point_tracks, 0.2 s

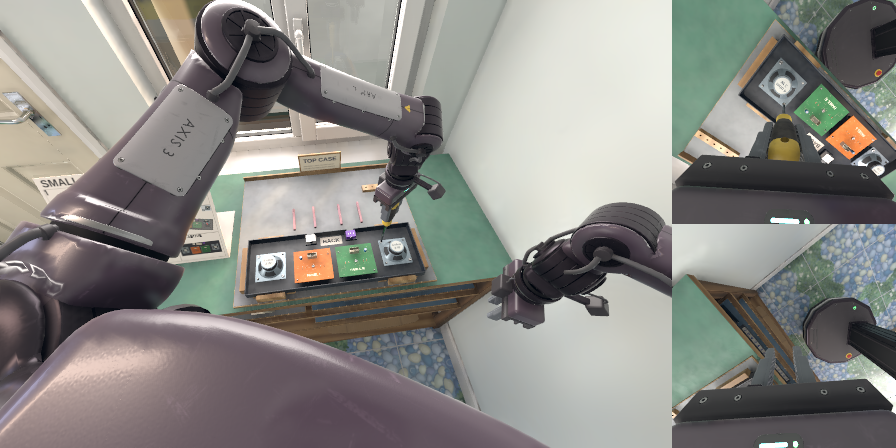R 344 181 550, 0 57 82, -37 76 -53, 25. L 143 -30 673, 0 57 82, -72 57 -40, 31. Base. Head 22 55. Camera 732, 0 -57 -82
0: (529.0, 286.9, 0.451)
1: (494.4, 297.2, 0.562)
2: (493.4, 316.7, 0.538)
10: (398.1, 179.2, 0.575)
11: (382.7, 217.0, 0.663)
12: (395.0, 206.2, 0.683)
base: (0.000, 0.000, 0.000)
head: (0.382, 0.960)

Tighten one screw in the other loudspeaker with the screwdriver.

0: (528.9, 286.7, 0.451)
1: (494.4, 297.1, 0.561)
2: (493.4, 316.6, 0.538)
10: (397.4, 180.2, 0.577)
11: (384.7, 213.1, 0.673)
12: (391.9, 211.4, 0.677)
